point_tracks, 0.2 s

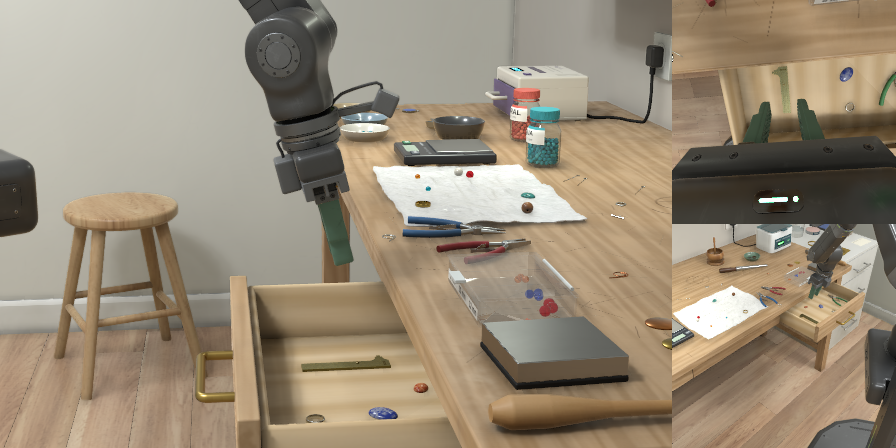R 4 26 1211, 24 93 28, 11 26 -96, 32. Camera 1154, 0 -96 -26
0: (311.6, 142.2, 1.177)
1: (336.1, 239.8, 1.236)
2: (341.3, 253.3, 1.186)

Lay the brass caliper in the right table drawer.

0: (311.9, 139.7, 1.176)
1: (336.5, 237.5, 1.235)
2: (341.7, 250.9, 1.185)
